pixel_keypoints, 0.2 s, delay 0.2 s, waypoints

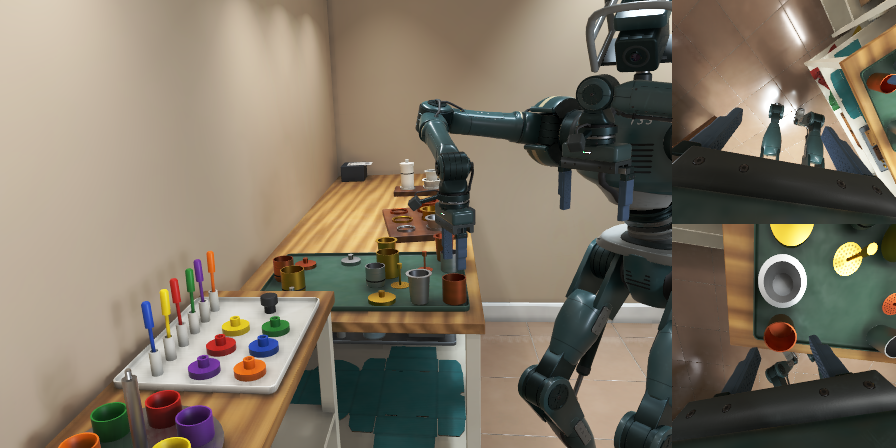R 264 78 1323, 6 96 26, -19 -24 95, 68. L 474 -29 1093, 7 96 26, -53 -19 83, 110. Base. Camera 536, -7 -96 -26

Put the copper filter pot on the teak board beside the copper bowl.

R617475491625562491609545491 L757378500 B500500500
